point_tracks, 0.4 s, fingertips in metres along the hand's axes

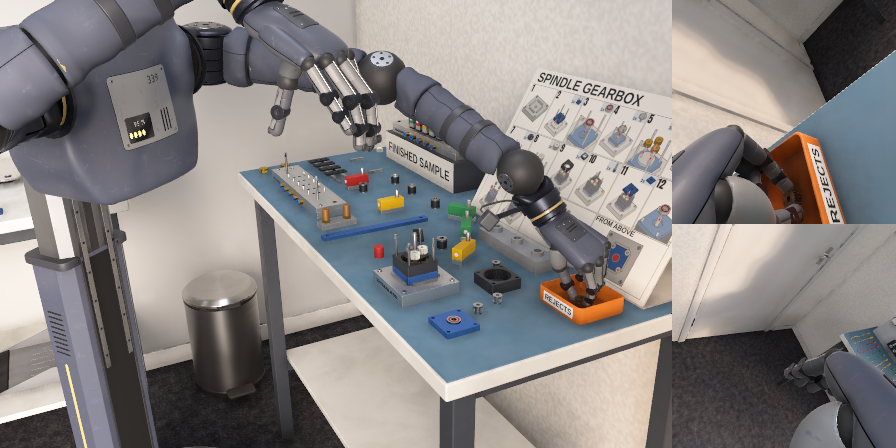R -15 -100 748, 5 92 38, 87 14 -47, 96, tips 15 -12 123, 21 106 124, 4 106 125, -13 107 122, -28 104 102. L 392 116 1123, 26 82 50, -58 -29 77, 4, tips 15 -33 124, 16 -60 125, 7 -44 66, -10 -41 59, -22 -41 53. Base. Camera 575, -5 -92 -38
0: (313.8, 12.4, 0.702)
1: (275.9, 124.8, 0.775)
2: (369.6, 133.6, 0.720)
3 thumb: (0.015, -0.012, 0.123)
4 index: (0.021, 0.106, 0.124)
5 middle: (0.004, 0.106, 0.125)
6 ring: (-0.013, 0.107, 0.122)
7 little: (-0.028, 0.104, 0.102)
10: (572.5, 234.2, 1.062)
11: (573.2, 292.5, 1.132)
12: (585.8, 297.9, 1.113)
13 thumb: (0.015, -0.033, 0.124)
14 index: (0.016, -0.060, 0.125)
15 middle: (0.007, -0.044, 0.066)
16 ring: (-0.010, -0.041, 0.059)
17 little: (-0.022, -0.041, 0.053)
base: (0.000, 0.000, 0.000)

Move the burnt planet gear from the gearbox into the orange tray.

0: (313.7, 12.4, 0.702)
1: (275.8, 124.7, 0.775)
2: (369.5, 133.6, 0.720)
10: (572.5, 234.2, 1.062)
11: (572.2, 292.0, 1.133)
12: (586.9, 298.4, 1.112)
13 thumb: (0.015, -0.030, 0.124)
14 index: (0.015, -0.063, 0.126)
15 middle: (0.006, -0.044, 0.066)
16 ring: (-0.010, -0.040, 0.059)
17 little: (-0.021, -0.040, 0.054)
